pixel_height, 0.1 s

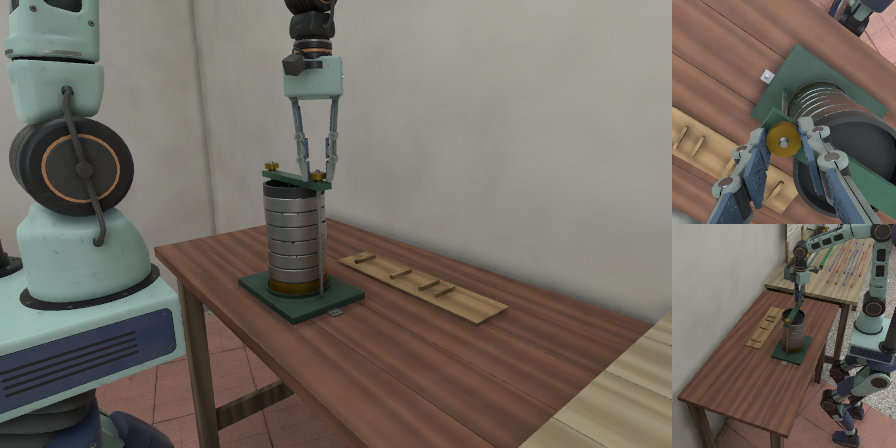R -35 106 736, 1 100 0, -100 1 6, 29. Base. Camera 373, -1 27 96, 100 2 0

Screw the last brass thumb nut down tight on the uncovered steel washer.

R316167267500504500471 B500500500
